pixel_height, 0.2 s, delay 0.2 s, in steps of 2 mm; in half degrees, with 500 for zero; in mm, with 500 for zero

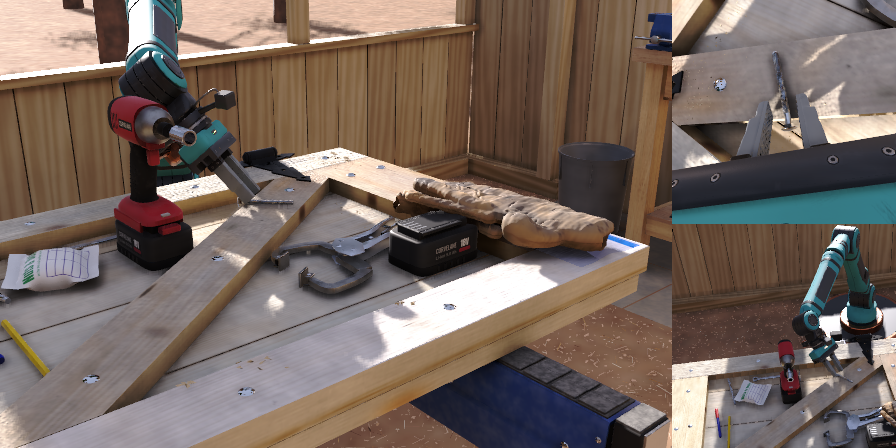R -148 392 1197, 64 77 -9, -14 0 -99, 27. Camera 1292, -1 35 94, 100 2 0

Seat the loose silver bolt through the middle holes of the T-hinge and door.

R248194447500500500500
